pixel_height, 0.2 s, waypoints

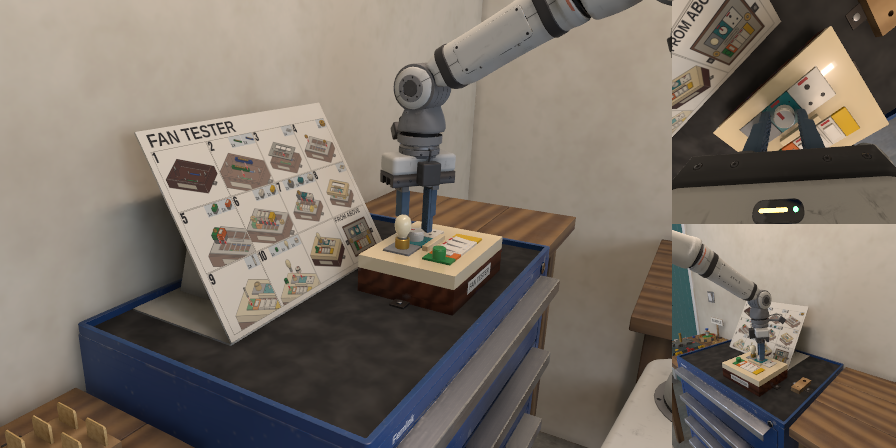R 131 301 935, -1 100 0, 93 1 36, 34. Camera 389, 0 30 95, 100 -1 0

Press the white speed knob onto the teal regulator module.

R415208117500500500501
